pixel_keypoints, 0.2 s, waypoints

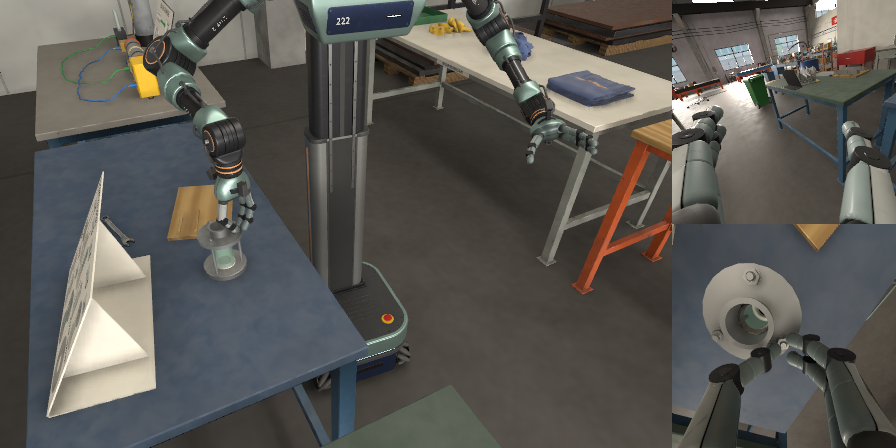R -237 3 1129, 0 80 60, 61 -47 64, 5, tips 0 -12 146, 12 11 148, -12 10 146. L 563 -179 1173, -5 65 -75, -96 18 22, 126, tips 0 75 145, 12 -74 147, -12 -74 147. Base. Camera 808, 0 -80 -60

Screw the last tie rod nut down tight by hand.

R395435498398500500404496495t500510496i500490497m500500500 L708356500 B500500500
